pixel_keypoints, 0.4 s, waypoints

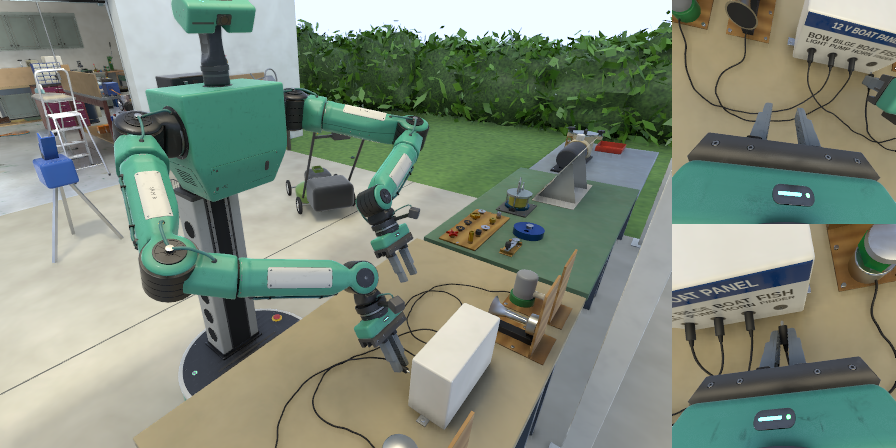R 137 301 815, 43 90 5, -67 36 -65, 12. L 186 129 978, 42 90 5, -66 35 -66, 34. Base. Camera 696, -2 -89 -45

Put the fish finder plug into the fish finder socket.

R539632497565702493560710503 L551511499564579500575566499 B500500500
